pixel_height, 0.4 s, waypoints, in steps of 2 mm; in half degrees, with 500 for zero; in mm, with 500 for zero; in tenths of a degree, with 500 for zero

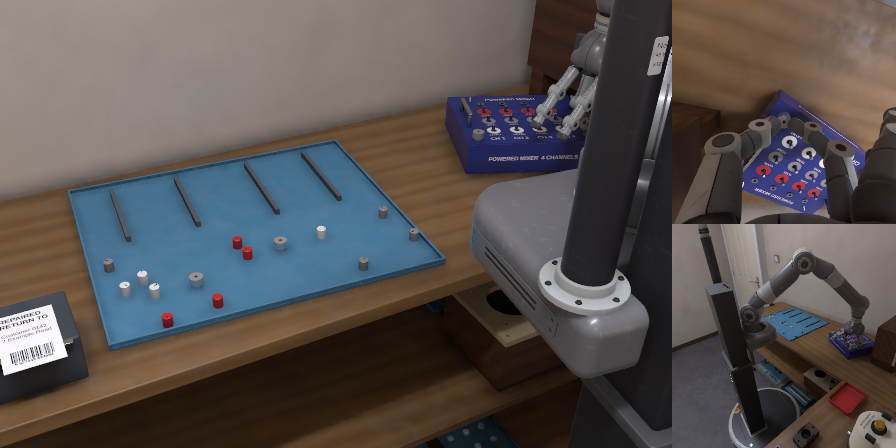R 492 646 1362, -3 100 -3, -79 -4 -61, 8, tips 0 -16 176, 30 125 157, 0 15 178, -30 125 156. Base. Camera 1549, 0 55 84, 100 0 0

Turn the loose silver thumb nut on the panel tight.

R589121449500589500499t500500501i500500500m500499501 B500500500
